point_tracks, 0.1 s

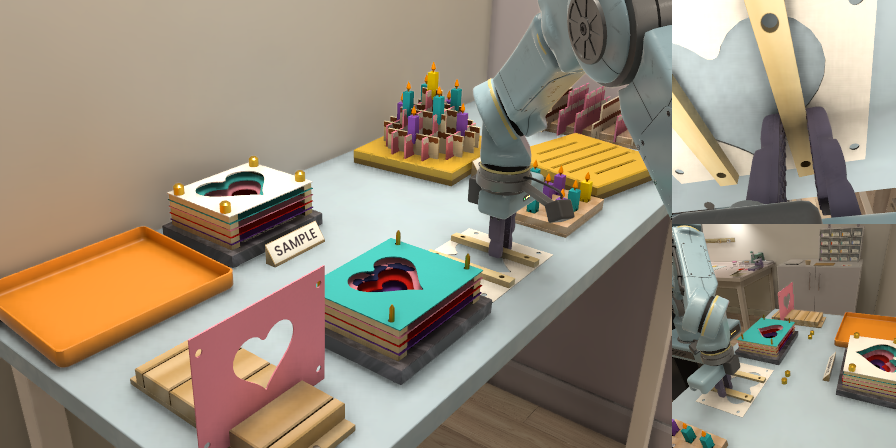R 219 30 982, 2 90 43, 66 -33 68, 14. Base. Camera 1264, -2 -91 -42
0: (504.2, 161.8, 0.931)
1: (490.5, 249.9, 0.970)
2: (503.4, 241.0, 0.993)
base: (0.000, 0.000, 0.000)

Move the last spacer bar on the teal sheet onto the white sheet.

0: (503.1, 162.3, 0.930)
1: (487.9, 252.1, 0.966)
2: (504.6, 240.5, 0.996)
